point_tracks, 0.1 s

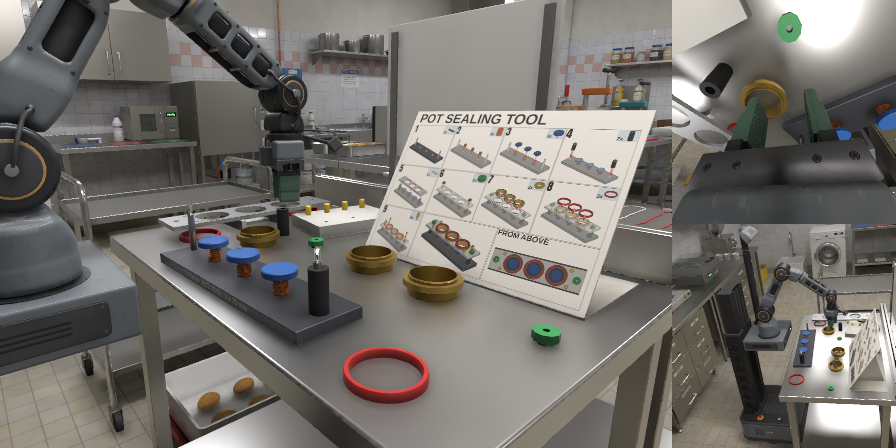R -98 -61 906, 1 97 23, 33 22 -92, 45. Base. Camera 273, -1 -97 -24
0: (283.2, 130.4, 0.878)
1: (281.6, 189.8, 0.936)
2: (289.1, 194.9, 0.876)
base: (0.000, 0.000, 0.000)

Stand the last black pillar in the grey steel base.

0: (281.0, 135.8, 0.932)
1: (279.6, 191.5, 0.990)
2: (286.5, 196.6, 0.930)
